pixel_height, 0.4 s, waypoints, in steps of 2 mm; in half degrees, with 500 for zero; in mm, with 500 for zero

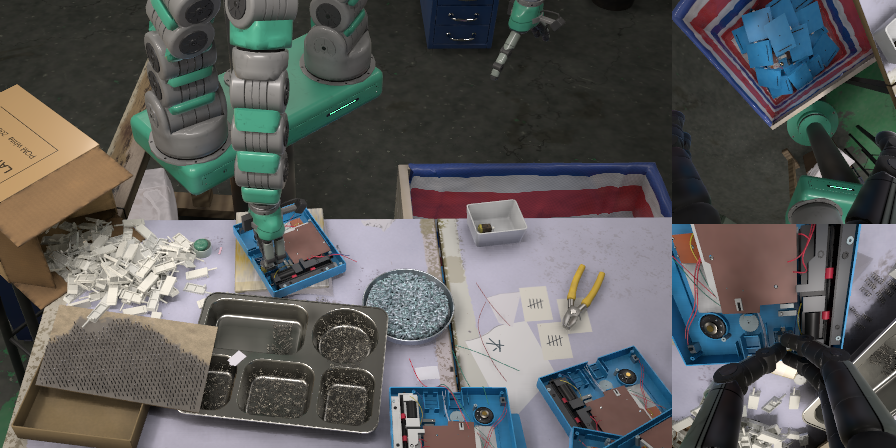R -130 1208 1074, 0 100 0, 46 0 -89, 0, tips 0 -6 145, 12 4 146, -12 4 146. L 405 1031 1500, 0 100 -1, -63 0 -78, 126, tips 0 101 127, 12 -102 129, -12 -102 129. Camera 2013, 0 72 69, 100 0 0

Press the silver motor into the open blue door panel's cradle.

R268259398t500502499i500499500m500499500 Lt500501498i500500500m500500500
